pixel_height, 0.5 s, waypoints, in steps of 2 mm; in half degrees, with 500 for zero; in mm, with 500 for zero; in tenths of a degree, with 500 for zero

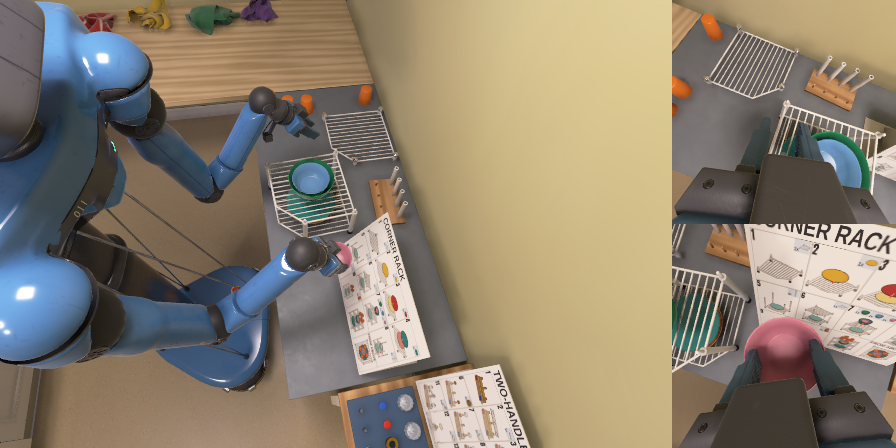R 63 928 347, 37 88 29, 62 0 -79, 63. L -14 890 769, 59 77 26, 41 0 -91, 34. Base. Camera 1997, 6 90 44, 100 -7 0

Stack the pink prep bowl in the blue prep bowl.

R334257535500500500508 L311129553 B500510496
